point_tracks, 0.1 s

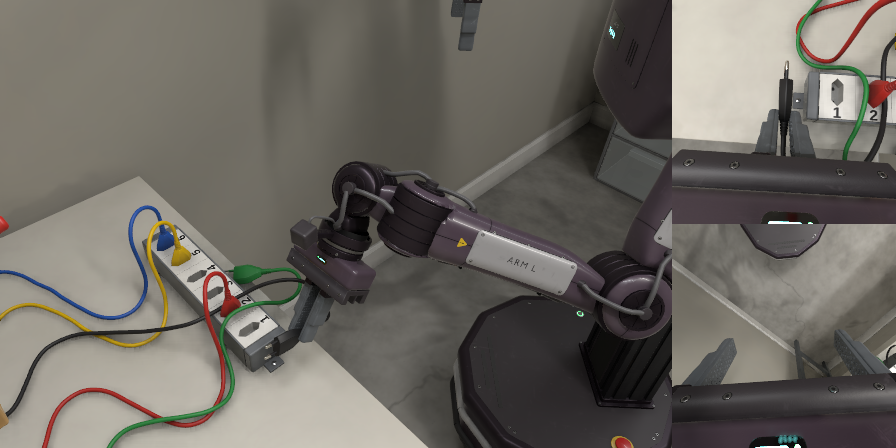R 194 -307 910, 0 74 67, -5 67 -74, 110. L -44 141 795, -39 88 25, -67 -46 58, 12. Camera 703, 0 -74 -67
0: (473.0, -59.0, 0.829)
1: (456.8, 6.7, 0.958)
2: (465.5, 42.5, 0.862)
10: (337.0, 249.6, 0.765)
11: (294.7, 321.0, 0.804)
12: (309.6, 334.3, 0.786)

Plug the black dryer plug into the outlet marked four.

0: (472.9, -59.0, 0.829)
1: (456.7, 6.8, 0.958)
2: (465.4, 42.6, 0.862)
10: (337.0, 247.3, 0.762)
11: (297.2, 321.4, 0.799)
12: (306.8, 329.9, 0.787)
